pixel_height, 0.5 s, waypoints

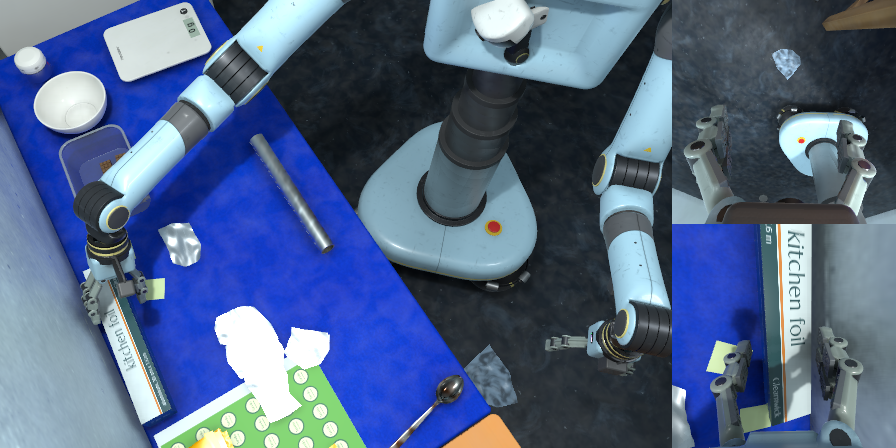R -406 1018 293, -14 89 -44, -82 -35 -45, 70. L 436 1034 206, 1 100 4, -97 0 23, 104. Camera 1070, -1 91 41, 100 1 0

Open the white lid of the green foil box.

R118310038501501499500 L584354036
